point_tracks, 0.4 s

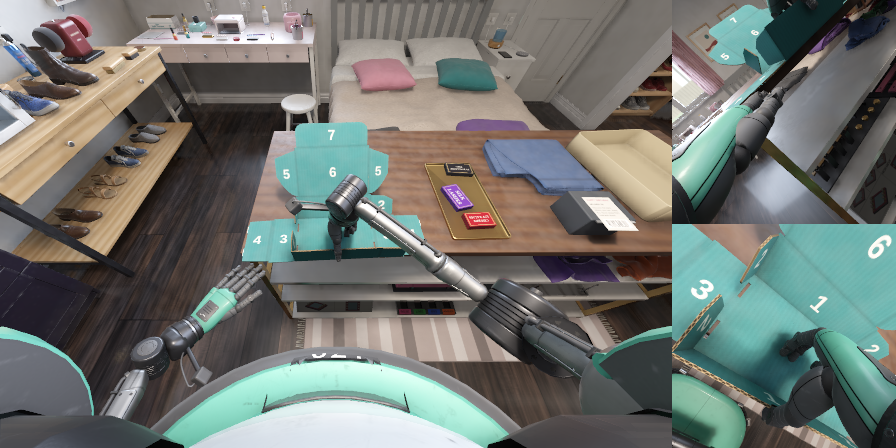R 3 58 601, 2 84 54, -5 -54 84, 71, tips 15 4 124, 24 90 125, 7 90 125, -10 40 66, -21 39 59. L -247 218 621, 24 22 95, -48 88 -8, 28, tips 56 -104 74, 27 -143 97, 5 -151 106, -18 -142 101, -40 -123 85. Base. Head 0 52. Camera 1374, 0 -58 -81
0: (335.3, 204.9, 0.536)
1: (337.1, 255.8, 0.562)
2: (335.3, 234.6, 0.639)
3: (0.015, 0.004, 0.124)
4: (0.024, 0.090, 0.125)
5: (0.007, 0.090, 0.125)
6: (-0.010, 0.040, 0.066)
7: (-0.021, 0.039, 0.059)
10: (213.2, 307.4, 0.507)
11: (241.3, 309.4, 0.619)
12: (250.2, 293.7, 0.623)
13: (0.056, -0.104, 0.074)
14: (0.027, -0.143, 0.097)
15: (0.005, -0.151, 0.106)
16: (-0.018, -0.142, 0.101)
17: (-0.040, -0.123, 0.085)
base: (0.000, 0.000, 0.000)
head: (-0.001, 0.900)

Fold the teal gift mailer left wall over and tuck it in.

0: (335.3, 208.1, 0.546)
1: (337.7, 258.8, 0.566)
2: (336.0, 238.1, 0.646)
3: (0.014, 0.005, 0.125)
4: (0.025, 0.095, 0.125)
6: (-0.009, 0.040, 0.066)
7: (-0.021, 0.039, 0.060)
10: (209.3, 297.8, 0.508)
11: (238.3, 301.8, 0.619)
12: (247.4, 286.5, 0.623)
14: (0.027, -0.144, 0.096)
15: (0.005, -0.153, 0.102)
16: (-0.018, -0.145, 0.097)
17: (-0.040, -0.122, 0.086)
